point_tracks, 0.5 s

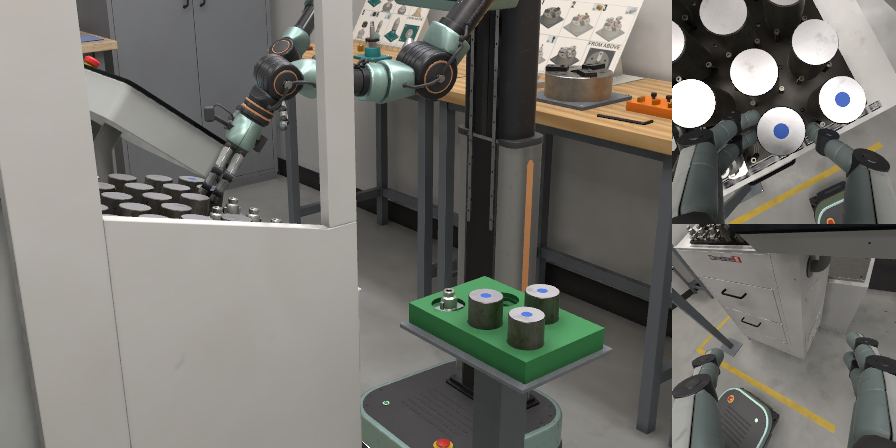R -190 -235 2182, -27 81 -52, -90 -1 44, 126, tips 0 -75 146, 12 74 147, -12 74 147. L -228 -65 1649, -53 84 14, -11 -23 97, 48, tips 0 32 145, 12 -33 146, -12 -34 147. Base. Camera 620, -3 -94 -35
0: (271.1, 88.8, 2.245)
1: (282.3, 124.2, 2.150)
2: (230.2, 126.4, 2.214)
3: (0.000, -0.075, 0.146)
4: (0.012, 0.074, 0.147)
5: (-0.012, 0.074, 0.147)
10: (243.7, 130.9, 1.632)
11: (210.2, 183.5, 1.682)
12: (209.3, 190.8, 1.616)
13: (0.000, 0.032, 0.145)
14: (0.012, -0.033, 0.146)
15: (-0.012, -0.034, 0.147)
base: (0.000, 0.000, 0.000)

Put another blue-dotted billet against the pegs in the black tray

0: (271.0, 88.8, 2.245)
1: (282.2, 124.2, 2.150)
2: (230.1, 126.4, 2.214)
10: (244.6, 118.2, 1.627)
11: (211.5, 172.5, 1.673)
12: (212.9, 179.3, 1.612)
13: (0.000, 0.030, 0.146)
14: (0.012, -0.025, 0.146)
15: (-0.012, -0.035, 0.147)
base: (0.000, 0.000, 0.001)
